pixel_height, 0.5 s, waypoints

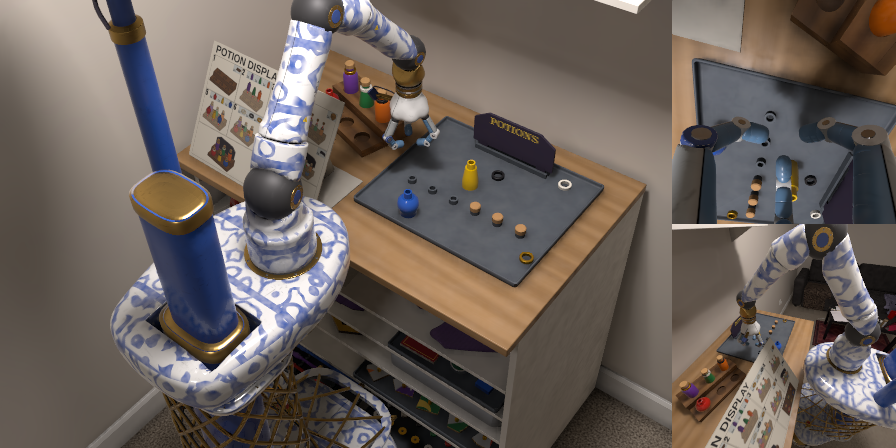R 81 1305 1550, 0 100 2, 85 -1 53, 36, tips 0 -26 132, 23 13 133, -22 12 132. Base. Camera 1409, -5 71 70, 100 7 0

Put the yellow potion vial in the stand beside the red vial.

R473156098500500500501t500500500i500500500m500500500 B500500500
